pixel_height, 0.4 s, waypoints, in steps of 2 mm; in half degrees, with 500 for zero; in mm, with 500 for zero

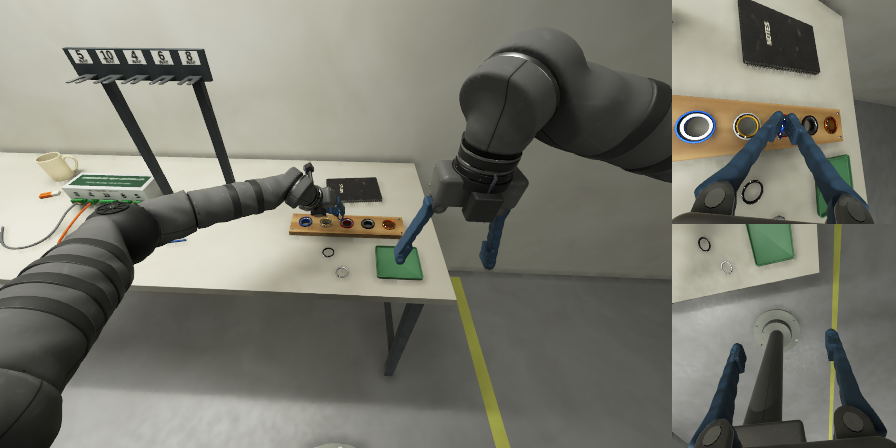R 174 332 275, 0 100 0, 100 0 -7, 124. L 9 554 647, 44 73 52, 90 -38 -22, 3. Camera 1431, 0 69 73, 100 0 0

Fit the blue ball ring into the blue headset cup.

L307209439498476484497
